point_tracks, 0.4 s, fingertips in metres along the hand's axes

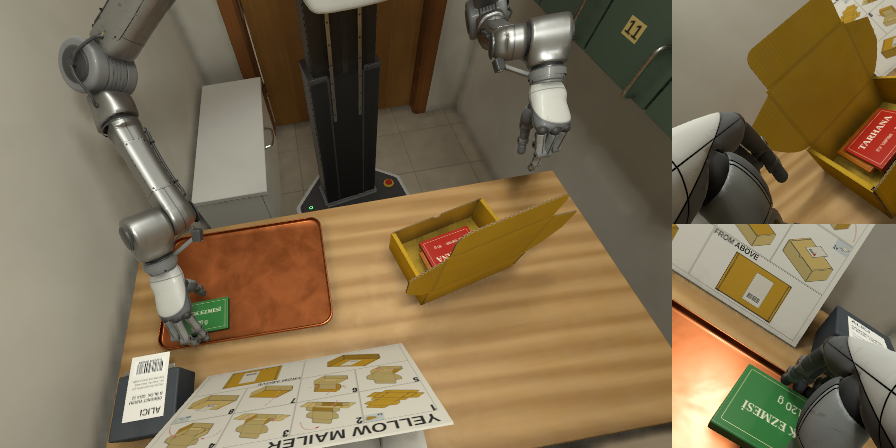R -308 206 760, 17 52 84, 16 82 -55, 94, tips 10 -3 134, 25 107 136, 6 107 135, -12 107 131. L 418 -148 722, 8 68 73, -2 -73 69, 27, tips 14 -21 134, 16 -81 136, 6 -46 80, -11 -44 71. Base. Camera 751, -7 -52 -85
0: (171.2, 294.7, 0.660)
1: (203.1, 289.4, 0.791)
2: (200.2, 337.2, 0.729)
3 thumb: (0.010, -0.003, 0.134)
4 index: (0.025, 0.107, 0.136)
5 middle: (0.006, 0.107, 0.135)
6 ring: (-0.012, 0.107, 0.131)
10: (547.3, 103.6, 0.635)
11: (521.4, 149.3, 0.738)
12: (530.4, 161.8, 0.706)
13 thumb: (0.014, -0.021, 0.134)
14 index: (0.016, -0.081, 0.136)
15 middle: (0.006, -0.046, 0.080)
16 ring: (-0.011, -0.044, 0.071)
base: (0.000, 0.000, 0.000)

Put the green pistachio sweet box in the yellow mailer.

0: (171.6, 295.1, 0.661)
1: (203.4, 291.7, 0.789)
2: (200.8, 334.7, 0.734)
3 thumb: (0.010, 0.009, 0.135)
4 index: (0.025, 0.104, 0.137)
5 middle: (0.006, 0.102, 0.136)
6 ring: (-0.012, 0.102, 0.131)
10: (547.3, 104.0, 0.634)
11: (521.4, 149.7, 0.737)
12: (530.4, 162.2, 0.705)
15 middle: (0.006, -0.047, 0.080)
